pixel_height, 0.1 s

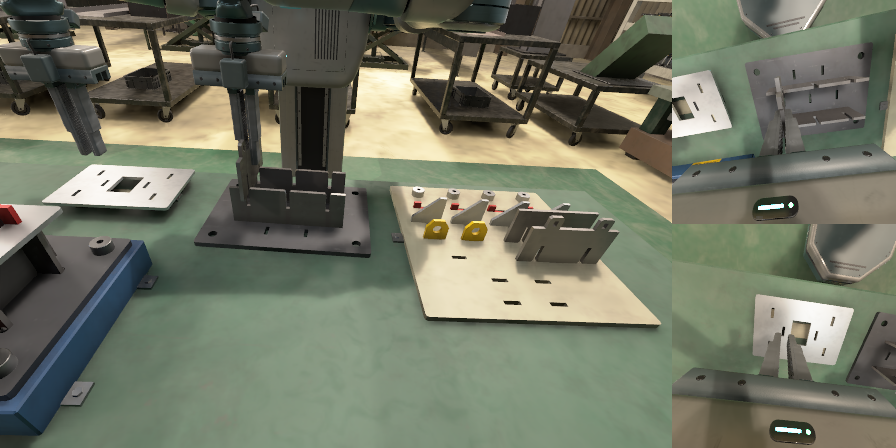R -435 266 561, 0 100 0, 100 0 0, 13. L -135 248 522, 0 100 0, 100 0 -4, 6. Camera 358, 4 60 80, 100 -6 0

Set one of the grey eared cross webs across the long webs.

R091146092500500500500 L250164092500500500494
